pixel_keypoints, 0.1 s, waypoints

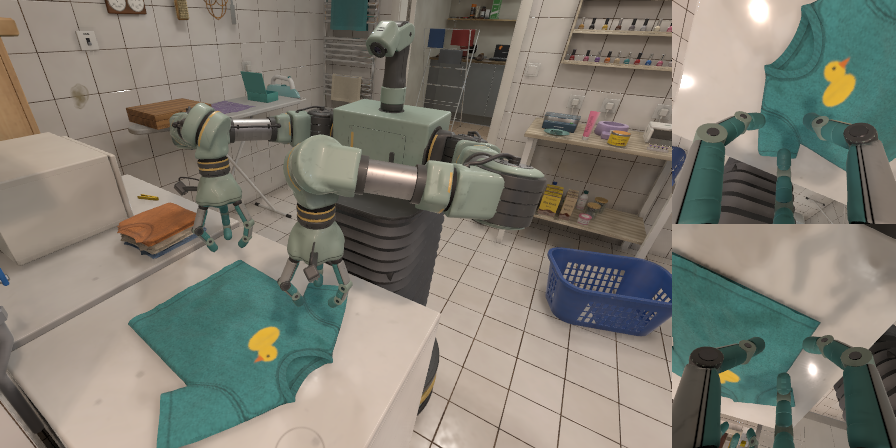R -236 35 755, 4 92 40, 69 -31 65, 50, tips 0 -33 146, 29 16 146, -29 16 146. L -34 122 616, -2 86 51, -88 23 -42, 50, tips 0 33 147, 28 -16 147, -28 -16 147. Base. Camera 1368, 2 -86 -51

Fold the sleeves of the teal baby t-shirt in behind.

R382456502376543499406524505t500500500i500500500m500500500 L480529507464623504495602508t500500500i500499500m500499500 B500500500
